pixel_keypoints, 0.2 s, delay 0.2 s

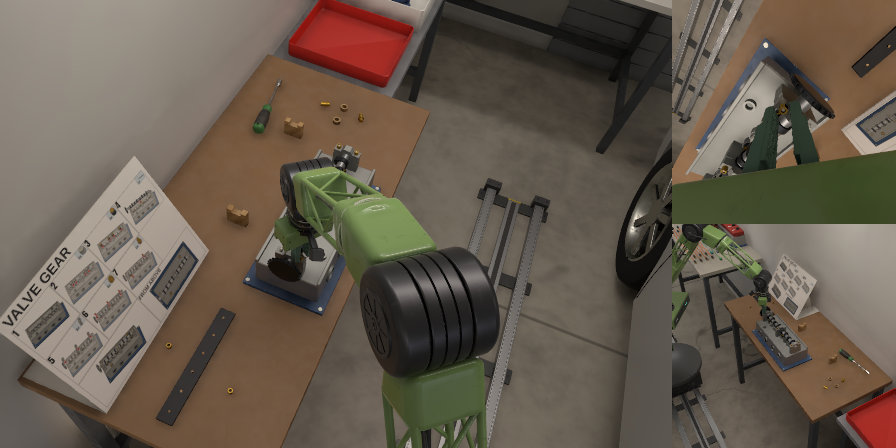R -75 69 1248, -11 58 81, -83 39 -39, 17. Base. Camera 1205, 11 -58 -81

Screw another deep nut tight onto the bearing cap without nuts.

R468497499469537502461556497 B500500500
